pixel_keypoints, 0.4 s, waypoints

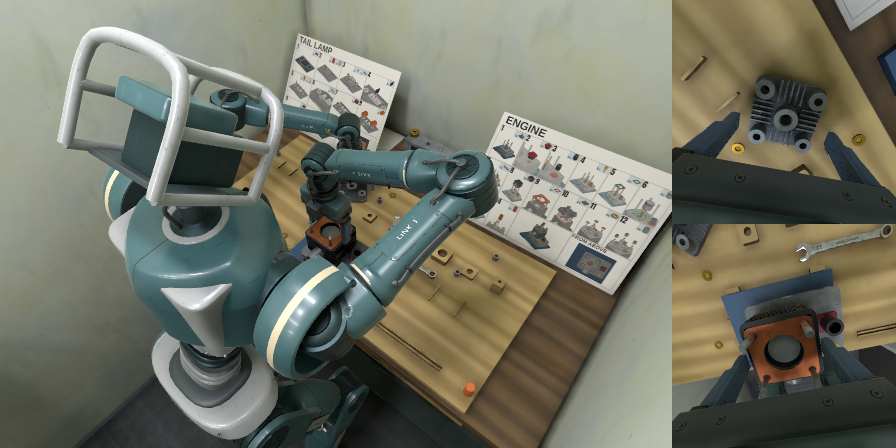R -16 8 1009, 7 63 77, 75 48 -46, 92. L 46 -111 1255, 7 64 77, 100 0 -9, 110. Base. Camera 947, -7 -64 -77

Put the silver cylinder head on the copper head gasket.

R488441479475478482511512481 L513405516537450515494450515 B500500500
